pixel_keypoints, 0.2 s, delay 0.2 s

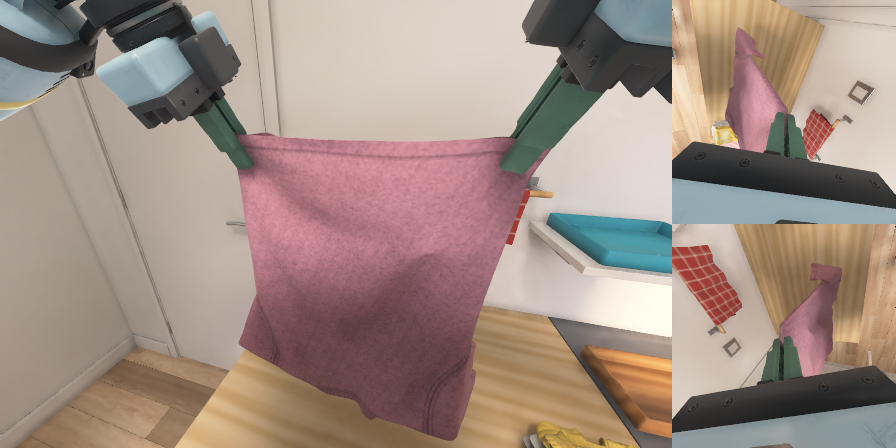R 155 -60 204, -3 57 82, -28 78 -56, 3. L -111 -83 289, 30 61 73, 19 -79 58, 3. Base. Head 16 23. Camera 583, 0 -92 -39

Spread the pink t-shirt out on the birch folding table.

R848114522678399494681418503 L326234514409401496402414503 E500500
